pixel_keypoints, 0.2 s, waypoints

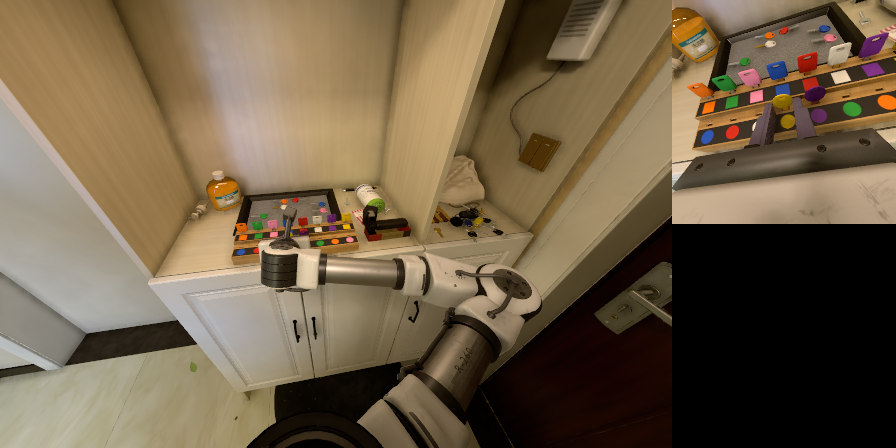R -130 43 608, -15 -13 98, 99 -9 14, 25. Base. Head -12 38. Camera 457, 0 -79 -61

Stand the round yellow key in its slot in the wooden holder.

R449539500440524498463520502 E500500
